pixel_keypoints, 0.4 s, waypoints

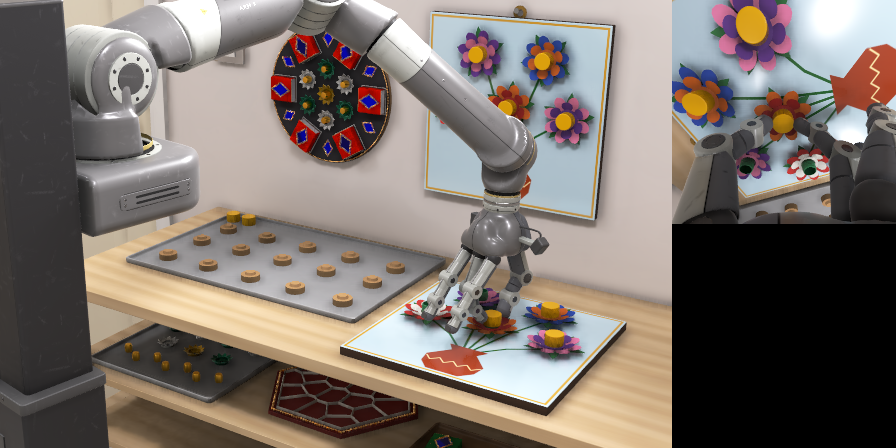R 263 141 1667, -3 95 30, -84 14 -53, 27, tips 0 -27 176, 30 112 167, 0 23 178, -30 112 167. Base. Camera 1527, 1 -95 -32

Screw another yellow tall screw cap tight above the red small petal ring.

R660524499662623495645625504t500503499i500500500m500497499r500501500 B500500500
